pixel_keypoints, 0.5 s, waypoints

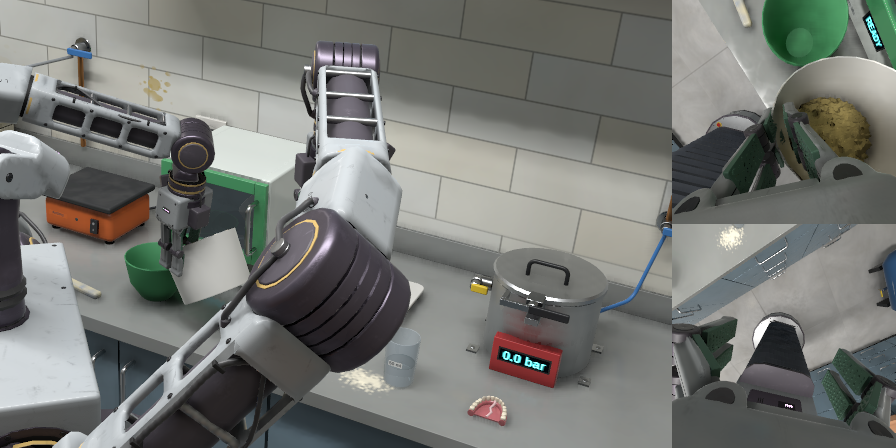R -9 34 1191, -8 91 42, 35 42 -84, 112. L -285 65 1680, -20 85 50, 63 -28 73, 11. Camera 929, 8 -91 -42

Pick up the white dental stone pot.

R500407500475506500511574500 L335463509336549503328554508
